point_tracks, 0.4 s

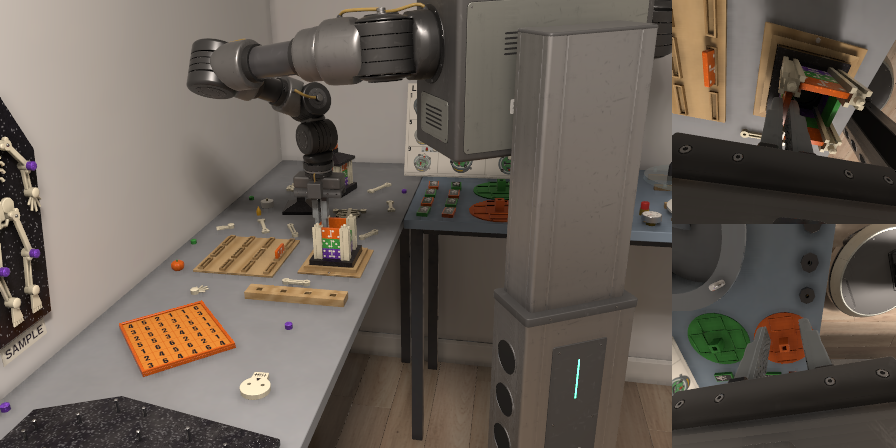R 573 -204 1706, 4 93 37, -4 37 -93, 34. L -34 -1 1521, 4 93 37, 97 6 -25, 5. Base. Camera 655, -5 -93 -37
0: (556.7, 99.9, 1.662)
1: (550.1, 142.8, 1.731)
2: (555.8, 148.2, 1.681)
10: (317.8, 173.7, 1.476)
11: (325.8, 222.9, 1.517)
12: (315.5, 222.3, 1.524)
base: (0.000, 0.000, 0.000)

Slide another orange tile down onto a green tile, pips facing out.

0: (556.7, 99.9, 1.662)
1: (550.1, 142.9, 1.731)
2: (555.7, 148.2, 1.681)
10: (317.8, 173.6, 1.476)
11: (328.1, 223.0, 1.516)
12: (313.2, 222.2, 1.525)
base: (0.000, 0.000, -0.001)
